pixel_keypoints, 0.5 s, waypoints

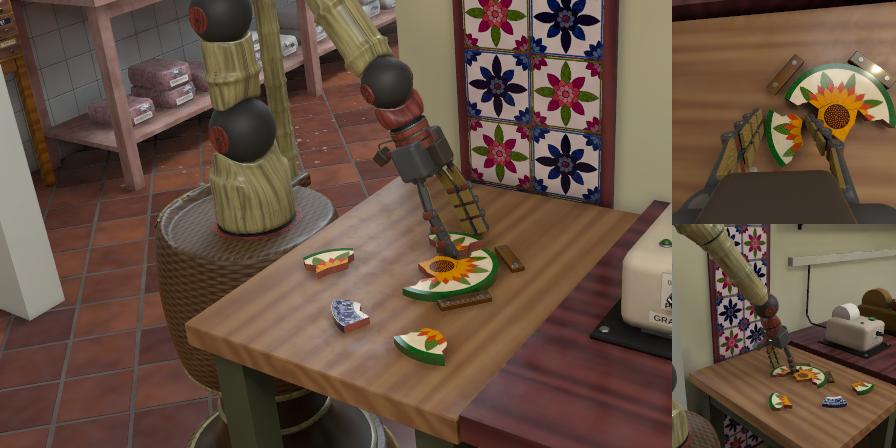R 206 17 1531, 45 86 21, -57 47 -68, 70. Camera 740, -11 -89 -44

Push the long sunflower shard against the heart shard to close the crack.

R613391517618494517606504502
